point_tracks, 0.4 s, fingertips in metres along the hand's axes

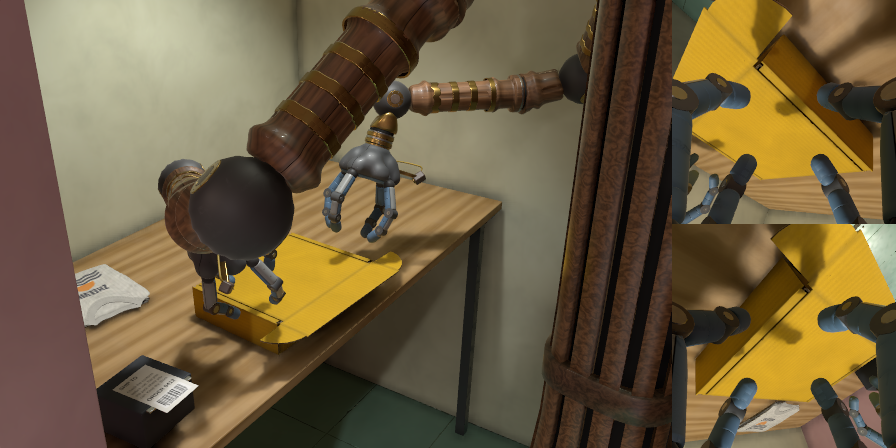R 35 7 1596, -30 95 6, -57 -12 -81, 89, tips 0 -55 179, 55 0 179, 0 54 179, -54 0 179. L -157 117 1374, 28 63 72, -52 74 -44, 90, tips 0 54 179, 54 0 179, 0 -55 179, -55 0 179. Base. Camera 829, -1 -90 -43
0: (367.9, 172.4, 1.589)
1: (364.9, 229.1, 1.641)
2: (336.7, 223.0, 1.551)
3 thumb: (0.000, -0.055, 0.179)
4 index: (0.055, 0.000, 0.179)
5 middle: (0.000, 0.054, 0.179)
6 ring: (-0.054, 0.000, 0.179)
10: (224.1, 246.9, 1.287)
11: (232.3, 309.9, 1.350)
12: (266.1, 263.8, 1.398)
13 thumb: (0.000, 0.054, 0.179)
14 index: (0.054, 0.000, 0.179)
15 middle: (0.000, -0.055, 0.179)
16 ring: (-0.055, 0.000, 0.179)
base: (0.000, 0.000, 0.000)

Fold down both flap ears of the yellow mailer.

0: (369.1, 172.7, 1.585)
1: (367.5, 229.5, 1.638)
2: (336.8, 223.4, 1.552)
5 middle: (0.000, 0.055, 0.179)
6 ring: (-0.055, 0.000, 0.179)
10: (226.2, 246.9, 1.285)
11: (234.5, 311.0, 1.345)
12: (266.1, 264.2, 1.398)
